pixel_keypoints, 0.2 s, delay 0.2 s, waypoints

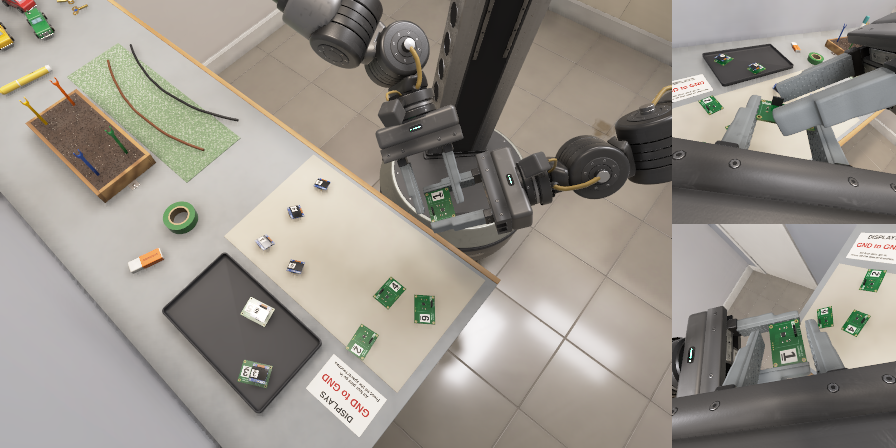R 147 -35 617, 31 94 14, -92 26 30, 46. L 148 -23 636, -92 26 29, -11 -89 45, 49. Camera 1556, -4 -45 -89

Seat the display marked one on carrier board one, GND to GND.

R561326499606438501564456499 L682441500594450496602502503
